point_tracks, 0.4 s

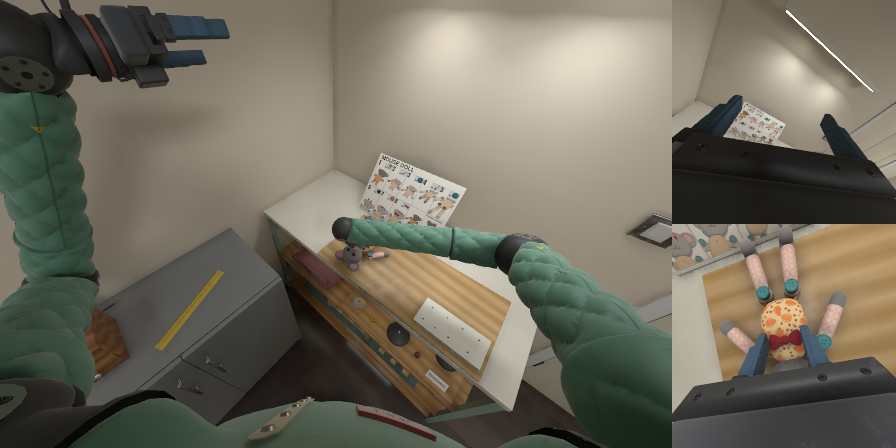R 120 76 970, 44 28 85, 66 54 -52, 44. L -206 -284 356, 70 -47 55, 68 20 -70, 110. Base. Camera 1618, 0 -69 -72
0: (352.4, 234.1, 0.868)
1: (357.4, 236.4, 0.987)
2: (368.2, 245.0, 0.954)
10: (111.7, 46.9, 0.290)
11: (218.5, 26.9, 0.310)
12: (195.4, 57.4, 0.401)
base: (0.000, 0.000, 0.000)

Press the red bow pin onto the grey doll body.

0: (352.4, 234.1, 0.868)
1: (356.2, 235.5, 0.991)
2: (369.5, 246.1, 0.950)
10: (112.0, 47.0, 0.290)
11: (218.6, 27.2, 0.310)
12: (195.5, 57.5, 0.402)
